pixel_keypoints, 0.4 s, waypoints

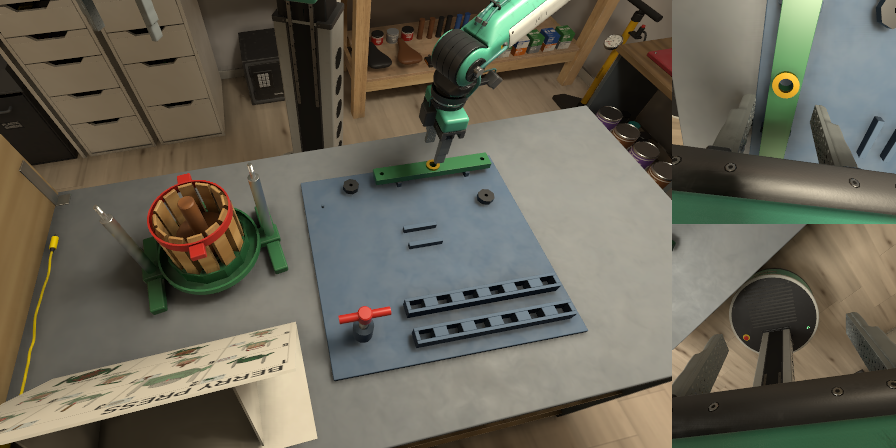R -370 -347 673, 2 56 83, -95 -24 18, 110. L 211 -164 817, 2 55 83, 18 82 -55, 52. Base. Camera 684, -2 -56 -83

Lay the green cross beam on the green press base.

R253113500322213500259197500 L608351566 B500500500
